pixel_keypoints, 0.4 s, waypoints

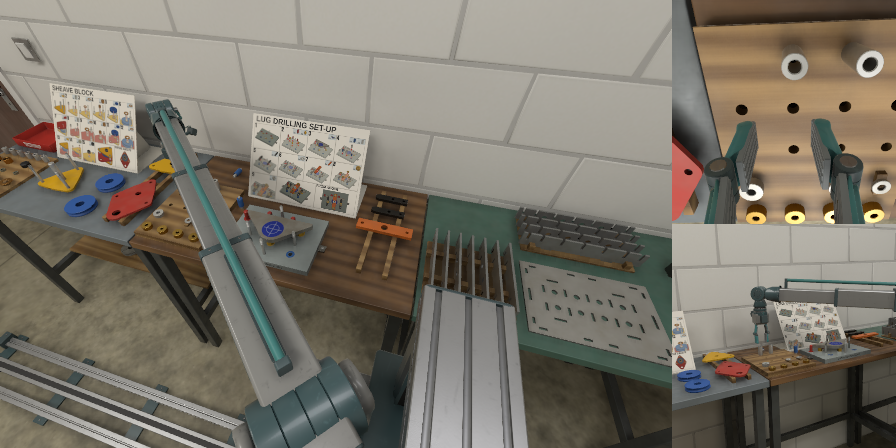R -528 -176 1112, 0 70 71, 96 20 -19, 41. Base. Camera 786, 0 -70 -72

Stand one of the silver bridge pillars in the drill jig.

R351377536356419533368423535 B500500500
